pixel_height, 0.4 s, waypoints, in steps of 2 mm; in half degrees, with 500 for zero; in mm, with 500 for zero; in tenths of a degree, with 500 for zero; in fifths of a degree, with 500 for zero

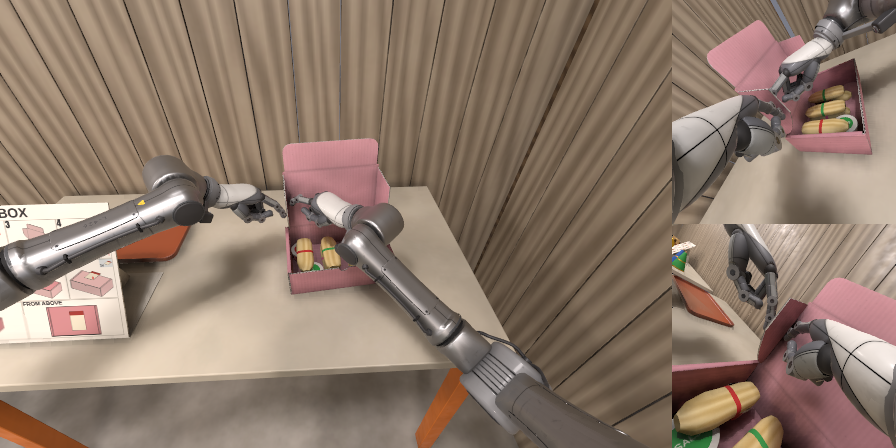R -63 497 603, -40 82 41, -57 -57 58, 0, tips 27 85 102, 31 121 127, 5 43 70, -11 40 64. L -188 468 552, 12 98 12, -71 17 -68, 0, tips 27 -86 102, 30 -117 132, 5 -44 70, -11 -41 63. Base. Head -2 39. Camera 1399, 0 64 77, 100 0 0

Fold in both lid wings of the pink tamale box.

R311222451500500500500t500500500i499502501m500500500r500500501 L266225466500501500500t500500501i503497498m500501499r500500500 B500500500 E500500
